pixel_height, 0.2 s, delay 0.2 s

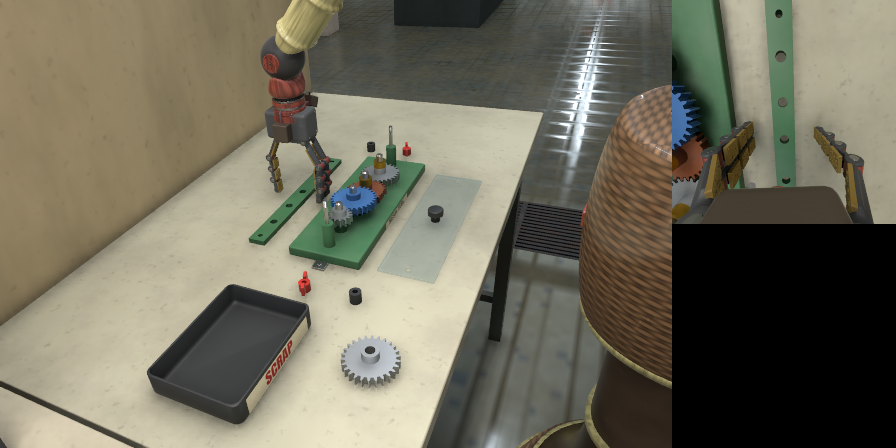R -120 548 976, 0 100 0, -91 0 42, 94. Base. Camera 571, -4 55 83, 100 8 0

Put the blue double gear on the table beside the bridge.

R298165079500499500522 B500500500
